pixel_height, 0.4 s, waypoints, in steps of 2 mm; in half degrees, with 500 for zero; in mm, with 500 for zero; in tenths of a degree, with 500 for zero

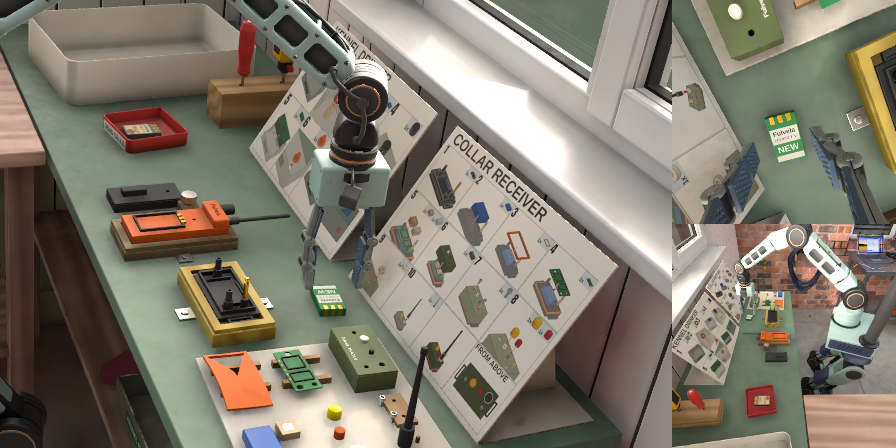R 107 821 1334, 0 100 0, -97 0 -25, 61. Base. Camera 1697, 6 49 87, 99 -13 0

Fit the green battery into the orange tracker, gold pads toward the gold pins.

R329287425500499500500
